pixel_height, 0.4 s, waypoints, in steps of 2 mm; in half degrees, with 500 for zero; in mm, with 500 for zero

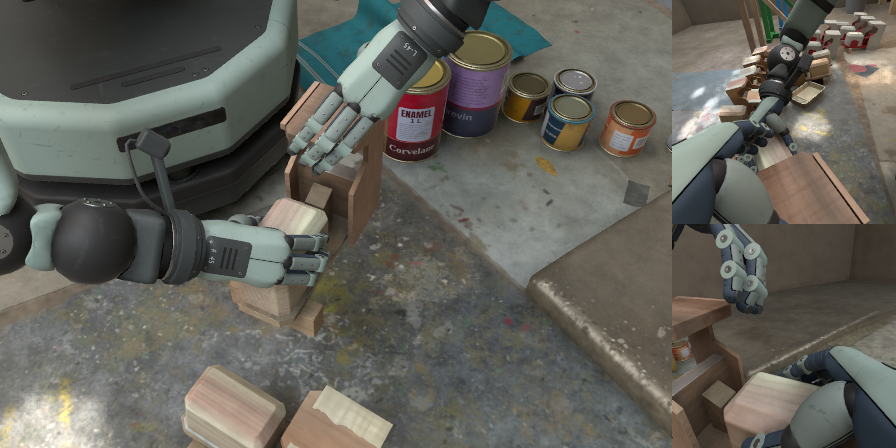R -41 522 444, 37 61 70, 90 -4 -44, 54, tips 13 4 105, 17 71 106, 2 71 105, -11 70 102. L -3 423 521, -46 80 38, 46 -15 87, 81, tips 13 29 91, 18 -104 94, 3 -105 96, -11 -105 93. Camera 769, 1 75 66, 100 -1 0

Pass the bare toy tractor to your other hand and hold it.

R290232124500500500485t503540491i500482498m501483496r501492499 L397068191500487500500t500502497i500494495m500494495r500494495
